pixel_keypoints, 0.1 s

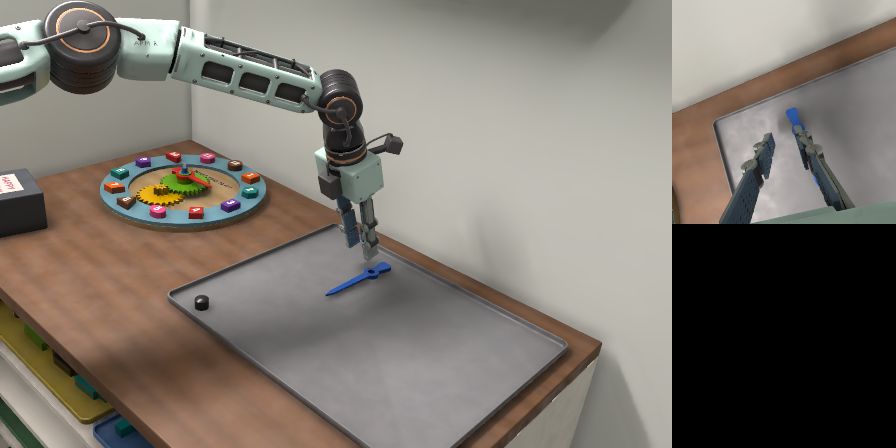R 42 29 1192, 14 75 65, 64 43 -64, 35. Base. Camera 639, 8 -88 -46

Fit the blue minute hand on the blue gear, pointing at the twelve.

R525460494522530495546550496 B500500500
